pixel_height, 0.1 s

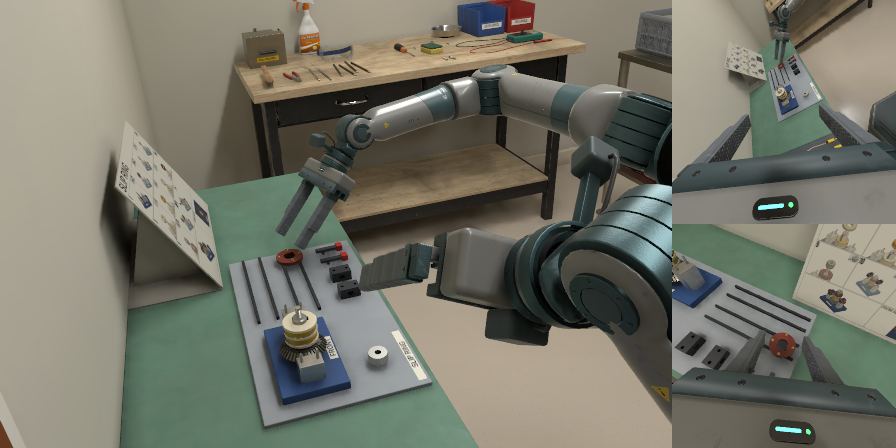R -145 616 1122, -58 70 -41, -58 0 82, 69. L 69 337 480, -33 57 75, 91 40 11, 128. Base. Camera 685, -4 47 88, 100 8 0

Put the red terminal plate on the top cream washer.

R290242052 L436292348 B500500500
